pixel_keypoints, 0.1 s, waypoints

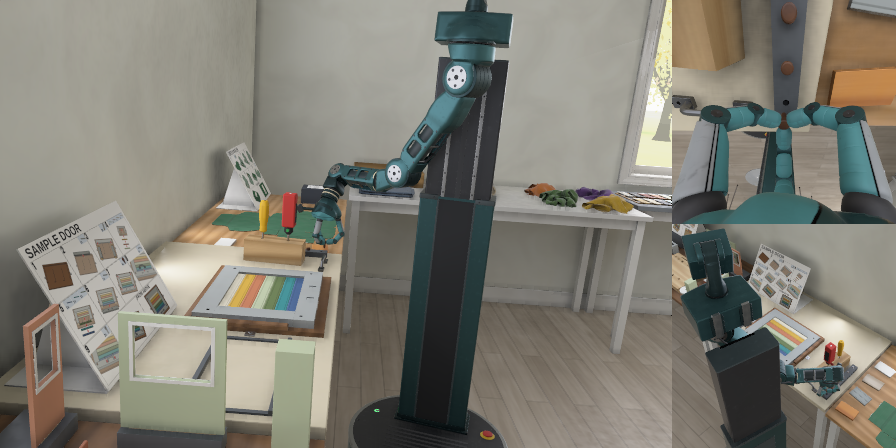R -39 70 1948, -8 97 24, 51 -17 84, 9, tips 0 -13 135, 11 6 135, -11 7 135. Base. Camera 1379, 7 -97 -24

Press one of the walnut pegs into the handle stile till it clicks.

R494478482490531484493529480t500503499i495497497m505497496
